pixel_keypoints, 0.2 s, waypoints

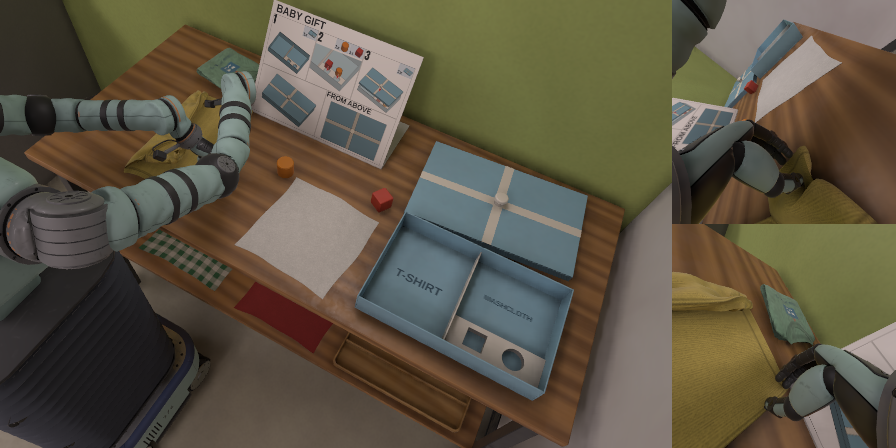R -256 -305 1350, -6 55 83, 0 -83 55, 22, tips 13 22 105, 18 57 105, 3 57 105. L -301 -122 1223, -7 55 83, -99 -16 2, 22, tips 13 -22 105, 18 -57 105, 4 -57 105. Base. Camera 994, 7 -55 -83

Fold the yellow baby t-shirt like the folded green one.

R404287503406347501410328504t500500500i500500500m500500500 L374381504372427504391431504t500500500i500500500m500500500 B500500500
